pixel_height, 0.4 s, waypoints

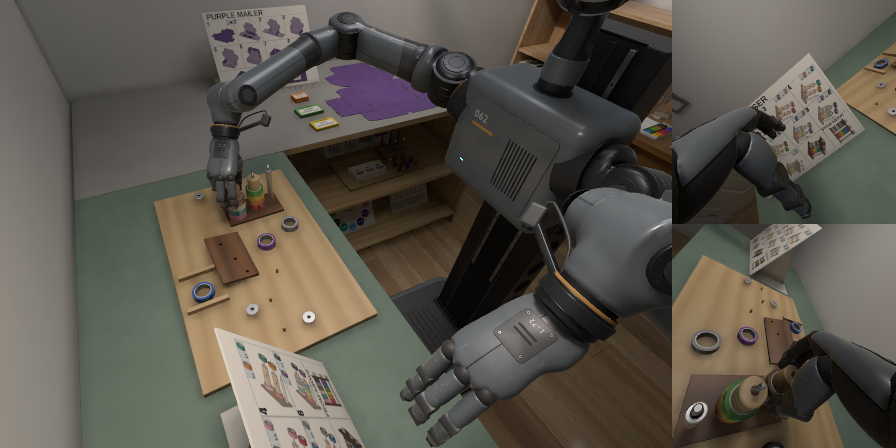R -220 571 655, 1 100 1, -8 1 -100, 44, tips 16 16 123, 26 76 125, 6 76 125, -13 42 57. L 158 391 151, 0 100 0, 90 0 44, 96, tips 17 13 122, 29 -106 123, 6 -107 125, -18 -107 121. Base. Camera 660, 4 71 70, 100 -5 0

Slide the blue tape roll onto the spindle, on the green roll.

R226179153500523500518t500491500i501509500m500510500r500498509 L458378269 B500500500
